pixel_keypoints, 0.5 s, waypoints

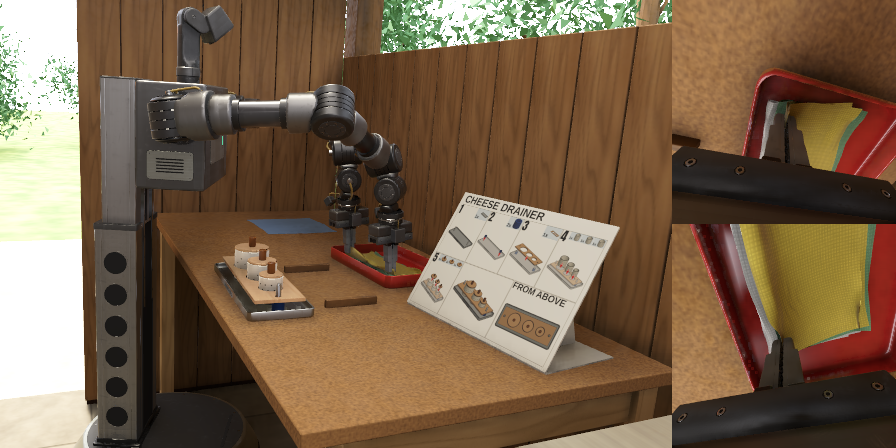R 145 114 1632, 2 97 23, 87 -13 48, 2. L 40 73 1813, 2 97 23, 87 -13 48, 2. Base. Camera 458, 6 -98 -19

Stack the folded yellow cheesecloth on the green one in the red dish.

R552498499547565497557562501 L511477499516535501505538497 B500500500
